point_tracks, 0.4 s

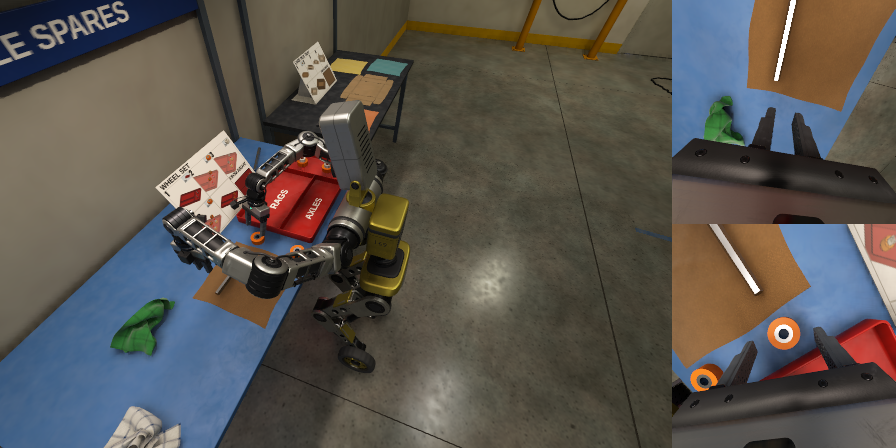R -326 15 1250, -16 79 59, -75 -49 45, 80. L -411 134 964, 0 67 74, 94 26 -24, 25. Base. Camera 1005, 0 -68 -74
0: (254.9, 201.9, 1.179)
1: (262.4, 232.9, 1.227)
2: (246.9, 220.7, 1.272)
10: (189.8, 241.8, 0.875)
11: (209.3, 268.1, 0.959)
12: (197.4, 264.0, 0.969)
base: (0.000, 0.000, 0.000)

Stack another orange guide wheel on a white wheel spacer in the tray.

0: (254.9, 203.8, 1.184)
1: (262.4, 234.5, 1.232)
2: (246.9, 222.3, 1.277)
10: (189.9, 241.9, 0.875)
11: (209.3, 268.1, 0.959)
12: (197.4, 264.0, 0.969)
